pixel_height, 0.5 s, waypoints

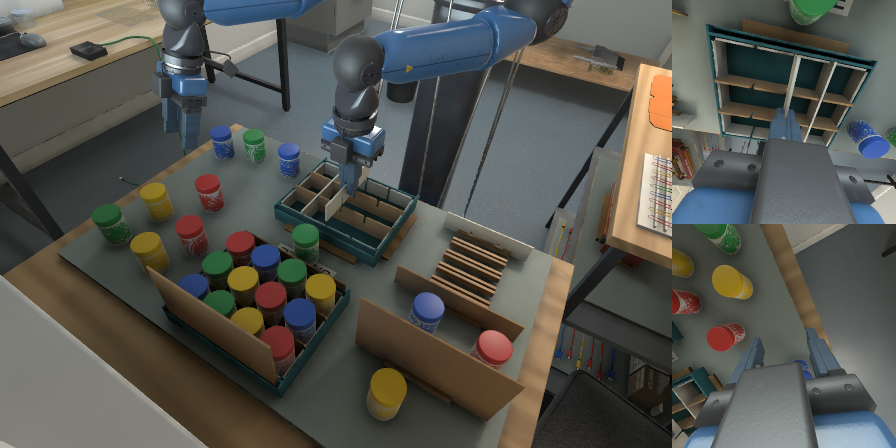R -286 432 637, -21 96 -20, -68 0 73, 62. L 41 460 534, 0 100 0, -85 0 53, 2. Base. Camera 546, 3 73 69, 100 -4 0

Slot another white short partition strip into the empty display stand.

R179133114 L347191068500501500498 B500500500
